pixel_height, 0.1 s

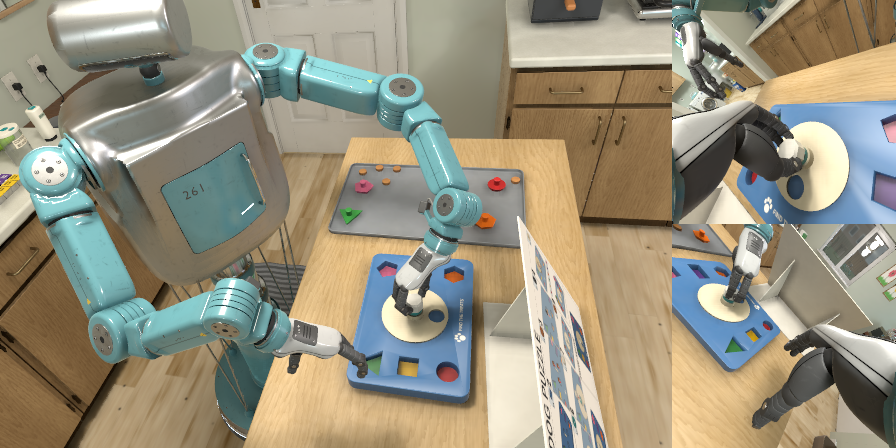R -118 721 415, 0 100 0, 100 0 -5, 96, tips 15 -12 123, 21 106 124, 4 106 125. L 50 799 599, -1 100 0, 78 1 63, 29, tips 16 -24 124, 24 -67 126, 6 -68 125. Base. Camera 883, -10 68 72, 99 14 0

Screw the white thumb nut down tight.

R325366162t500500500 L413299084500500500485t502469489i497519493m500514495 B500500500
